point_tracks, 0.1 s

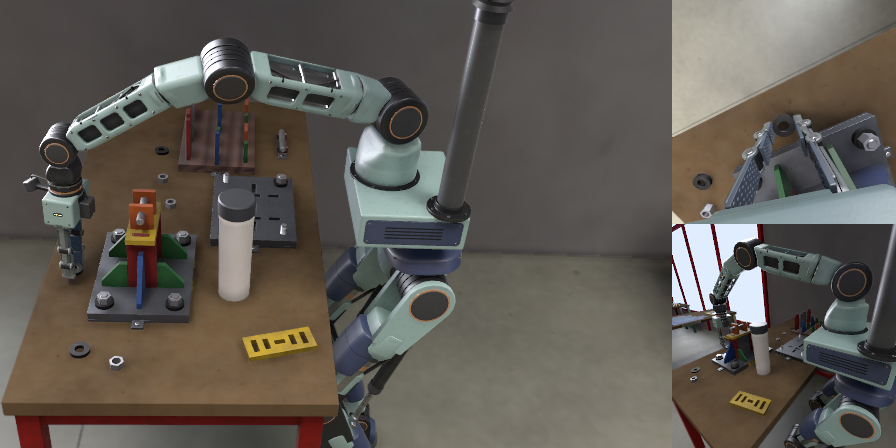R -548 80 1647, -11 82 56, 10 -56 83, 35. Base. Camera 1839, 10 -82 -56
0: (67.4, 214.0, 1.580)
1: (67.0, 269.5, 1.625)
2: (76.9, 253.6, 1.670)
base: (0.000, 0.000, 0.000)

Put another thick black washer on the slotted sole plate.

0: (72.0, 189.3, 1.595)
1: (72.4, 243.7, 1.644)
2: (81.3, 230.8, 1.683)
